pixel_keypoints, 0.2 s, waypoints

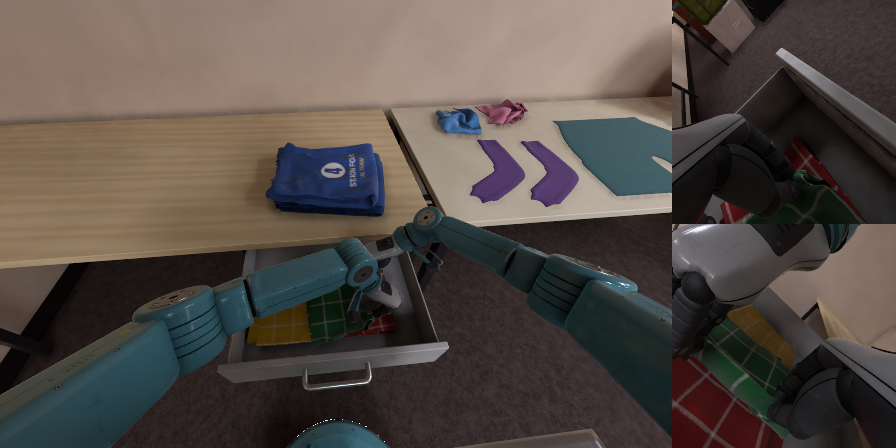R 79 133 700, -23 66 71, -97 -9 -24, 0, tips 16 41 123, 19 55 125, 5 55 124. L 89 218 625, -24 66 71, -97 -9 -24, 0, tips 15 -40 123, 19 -55 125, 5 -54 124. Base. Head -6 49. Camera 1330, 0 -66 -75

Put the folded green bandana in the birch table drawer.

R550533514t502521490i500484493m500493497 L562596515t504479490i500516493m500506497
